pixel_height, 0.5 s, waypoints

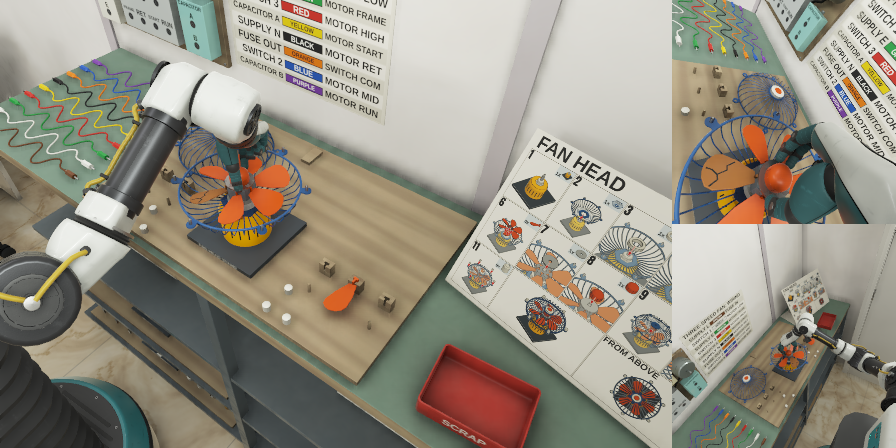R -157 569 658, 0 100 -1, -10 1 100, 39, tips 15 19 125, 24 74 125, 6 74 125, -10 41 60, -22 40 55. Base. Camera 731, 1 72 69, 100 -1 0

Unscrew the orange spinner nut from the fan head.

R237172163501616500501t500500500i500500500m500500500r500499506l501499503 B500501500
